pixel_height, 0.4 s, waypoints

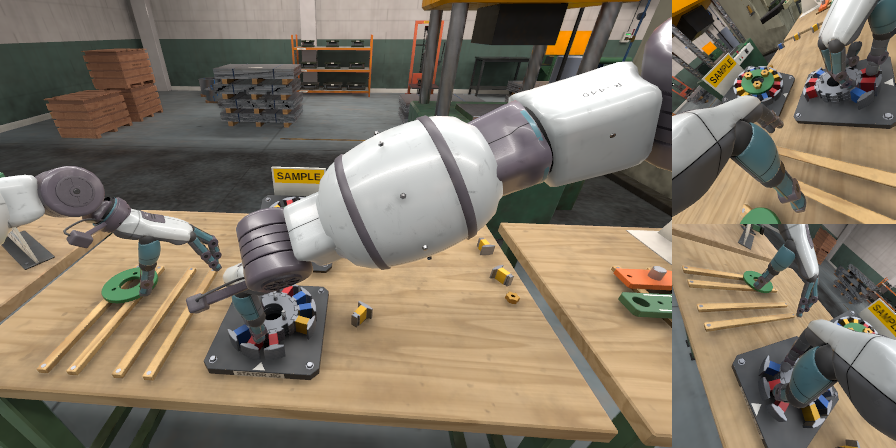R -151 454 384, 2 100 -4, -53 4 85, 12, tips 21 34 153, 23 80 154, 9 54 93. L -330 444 507, 1 100 1, -81 1 -59, 119, tips 21 14 152, 30 -128 154, 5 -130 154. Base. Head 4 32. Camera 521, 0 53 85, 100 0 0

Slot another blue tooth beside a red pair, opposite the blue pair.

R252320075499500499502t500500500i499505502m500500500 L181274077t500500500i500498499m500500500 B500500500
